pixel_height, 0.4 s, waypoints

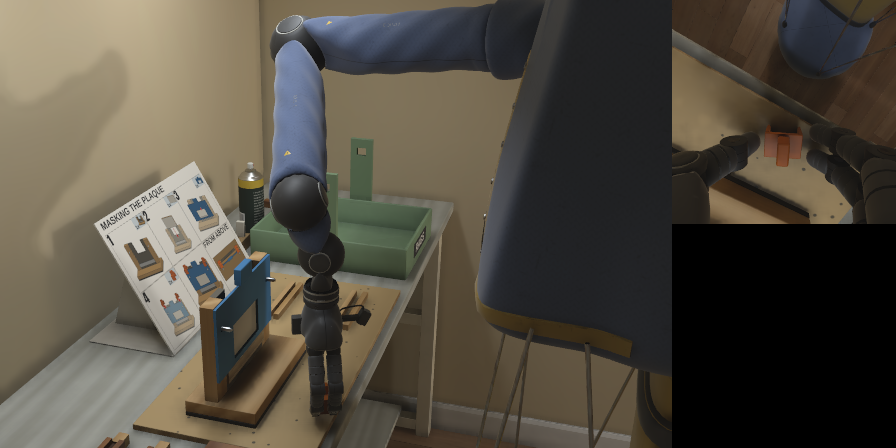R -20 799 1210, 0 100 0, 16 0 -99, 53, tips 0 -38 177, 15 37 178, -15 37 178. Camera 843, 0 37 93, 100 -1 0

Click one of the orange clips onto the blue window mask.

R320391044500500500486t500509500i500493500m500493500
